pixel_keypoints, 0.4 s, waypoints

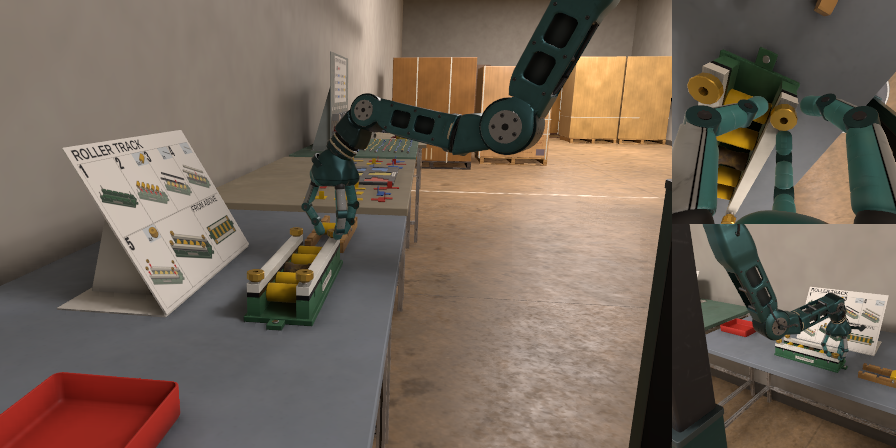R -4 10 1114, -1 97 23, 96 7 -25, 37, tips 0 -27 153, 24 14 153, -23 13 152. Base. Camera 349, 0 -97 -23

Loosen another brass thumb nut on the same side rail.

R498418500486505499510508501t500504500i496497500m502498501 B500500500
